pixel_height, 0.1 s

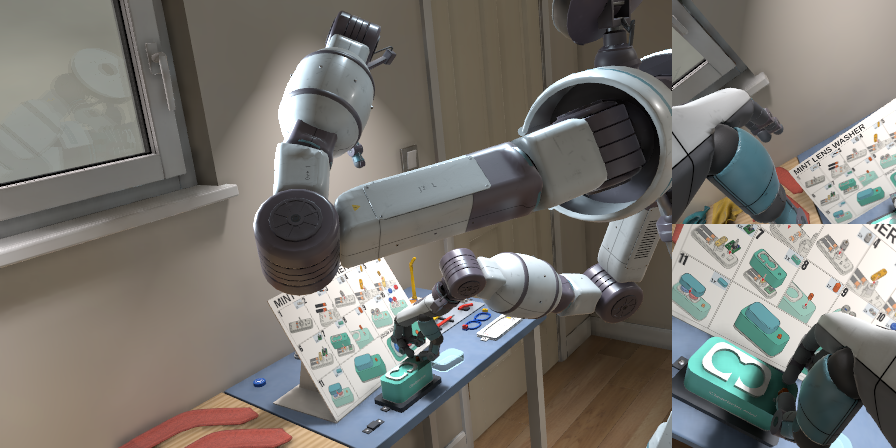R 98 677 1329, -4 100 2, -73 -4 68, 3, tips 24 41 133, 27 76 136, 8 54 91. L -34 181 1259, 0 100 0, 73 0 -68, 119, tips 22 14 152, 30 -130 154, 6 -130 154. Base. Camera 740, -3 24 97, 99 14 0

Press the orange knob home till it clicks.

R417354071500501498501t500500500i499499500m500500502 L331159559 B500500500
